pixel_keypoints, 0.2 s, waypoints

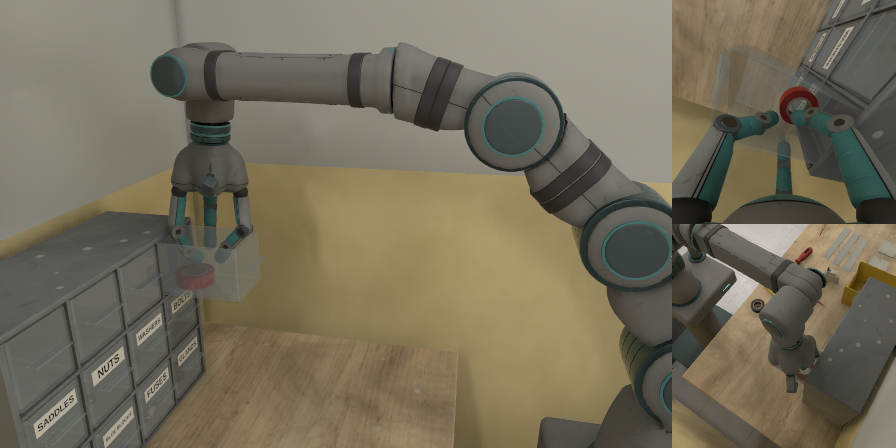R -205 43 876, -8 93 35, -95 -18 26, 37, tips 0 -19 178, 19 11 179, -39 22 179. Camera 578, -1 -95 -33

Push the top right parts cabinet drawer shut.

R378365469396483468362473471i499501501m500500500
